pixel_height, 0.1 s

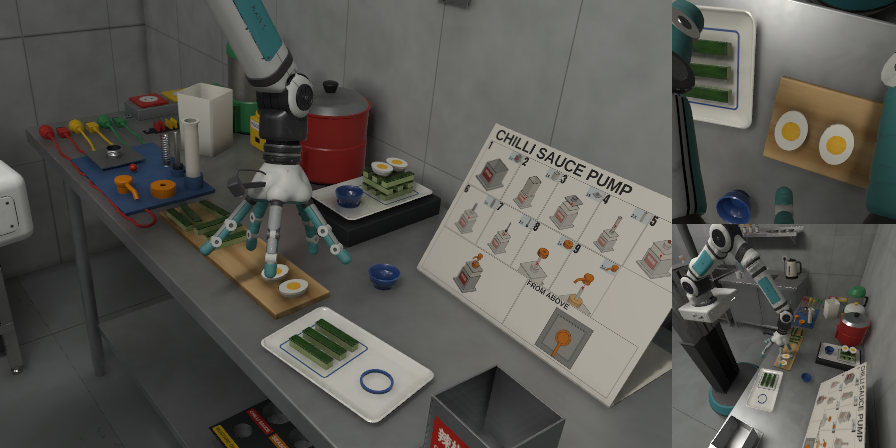R -64 567 910, -1 95 -31, 5 31 95, 158, tips 0 -90 147, 108 -35 133, 53 73 147, -53 73 147, -109 -36 132. Camera 672, 3 48 87, 100 -5 0

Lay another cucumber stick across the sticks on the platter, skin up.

R268243104500475500500t500500500i504498495m499499500r500500500l496499496
